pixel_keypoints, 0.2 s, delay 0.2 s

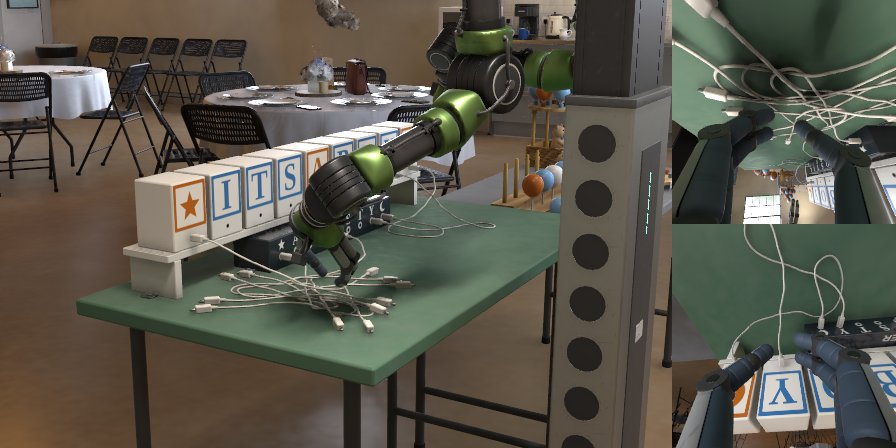R 233 -188 2185, -21 91 36, -53 20 -82, 22, tips 0 -20 146, 12 19 146, -12 19 147. L -7 82 1621, 21 69 70, -86 -21 46, 22, tips 0 20 146, 12 -19 147, -12 -19 146. Base. Camera 1328, -1 -97 -24

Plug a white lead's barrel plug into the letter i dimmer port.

R612304500602376499596379501t500500500i500500500 L496506485487573487508577495t500500500i500500500m500499501 B500500500
